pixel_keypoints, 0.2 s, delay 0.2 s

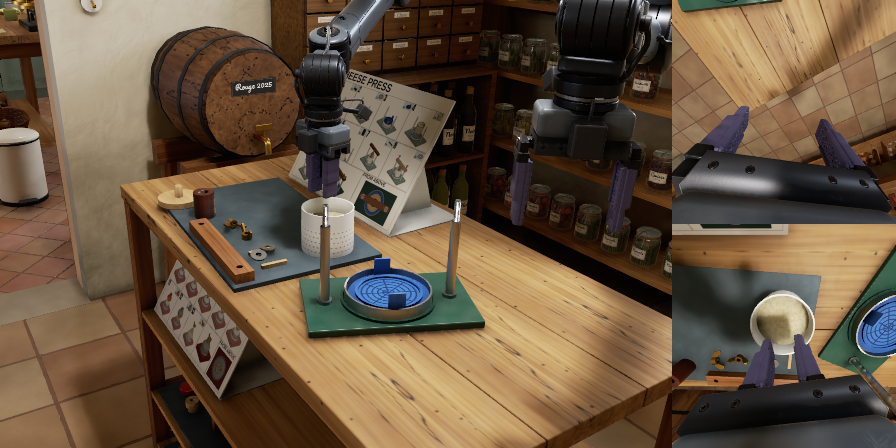R -25 -67 1253, -1 92 40, 68 30 -67, 30. L 255 -11 752, -2 91 40, 99 7 -12, 94. Base. Camera 1399, 1 -92 -40

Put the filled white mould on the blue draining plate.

R471338526462427523482435528 L745326500 B500500500
